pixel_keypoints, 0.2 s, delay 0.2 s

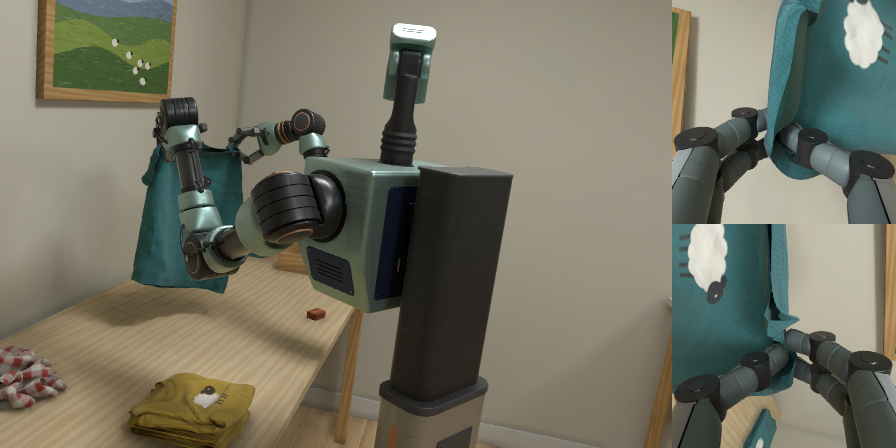R -277 -200 1711, -88 24 41, -20 -97 14, 0, tips 0 -5 143, 12 7 146, -12 8 146. L -425 -192 1567, -37 19 91, 19 97 -12, 0, tips 0 5 142, 12 -7 145, -12 -8 145. Base. Camera 646, 12 -97 -19

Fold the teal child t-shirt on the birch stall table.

R435370507399394507398384507t500507497i500493497m500493497 L336359511t500484491i500516492m500515493 B500500500
